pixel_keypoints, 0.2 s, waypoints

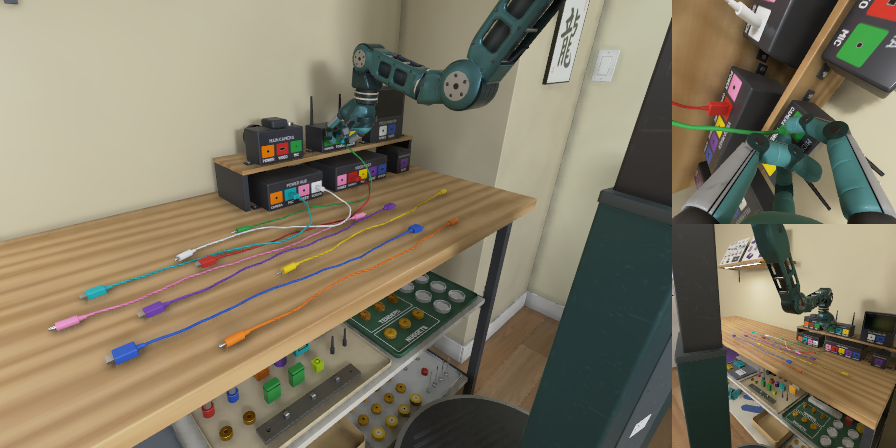R 3 -231 1034, -48 42 77, -47 -86 18, 20, tips 0 29 105, 10 6 149, -13 7 151. Base. Camera 370, 1 -91 -42

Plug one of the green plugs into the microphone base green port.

R522334501501382502498370500t500500500i481489486m519489487 B500500500
